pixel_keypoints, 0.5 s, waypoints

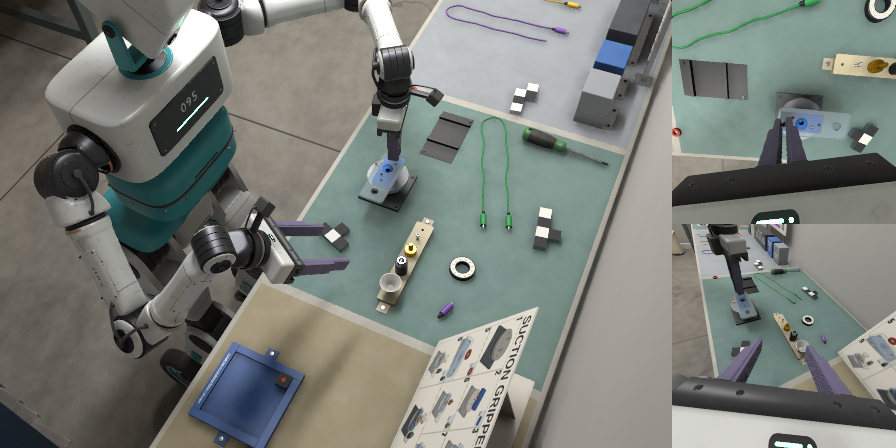R -14 42 1276, 70 1 71, 52 68 -52, 80. L 129 -158 1513, 7 57 82, -24 80 -54, 8. Base. Camera 1243, -6 -57 -82

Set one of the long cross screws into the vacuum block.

R443534500 L556338503554399505559390501 B500500500
